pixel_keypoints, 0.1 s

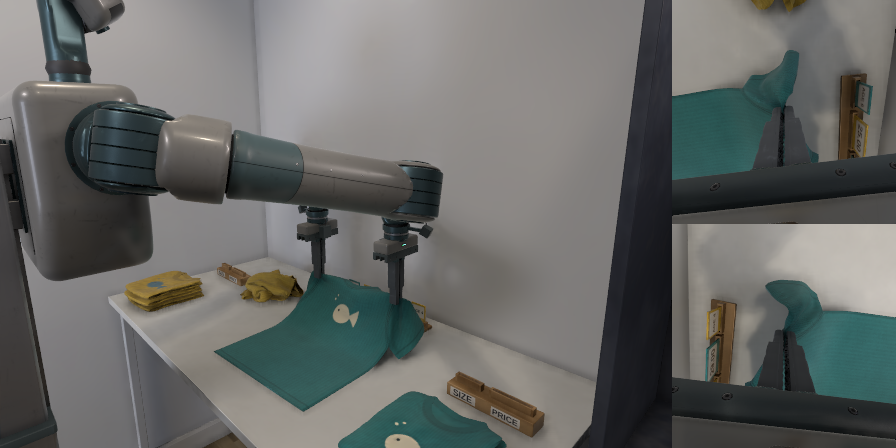R 158 197 1138, 3 97 22, -71 18 -68, 4. L -52 154 1346, 2 97 22, 72 -17 68, 4. Base. Camera 582, -2 -97 -22

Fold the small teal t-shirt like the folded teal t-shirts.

R559514492560579489557581494 L481491494484546492481547497 B500500500
